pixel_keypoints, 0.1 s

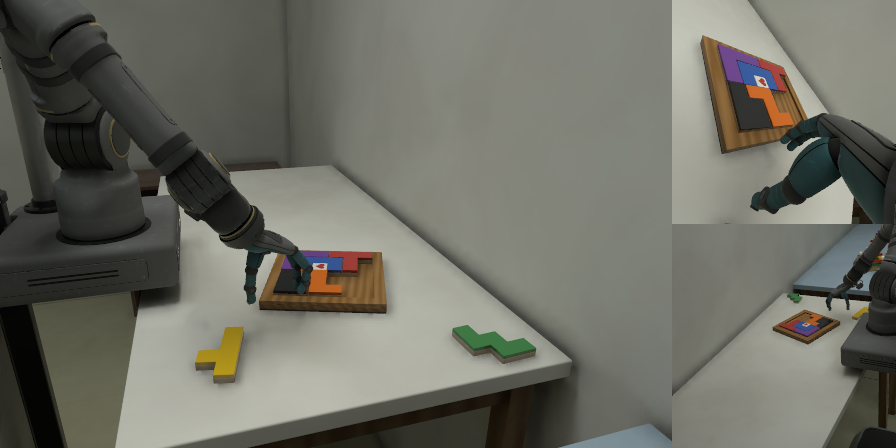R -92 101 727, -2 94 35, 85 -17 49, 65, tips 12 0 105, 18 78 105, 4 78 105. Base. Camera 1188, 0 -94 -35

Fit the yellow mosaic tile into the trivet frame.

R401513420375636437436625412t500500500i500500500m500500500 B500500500
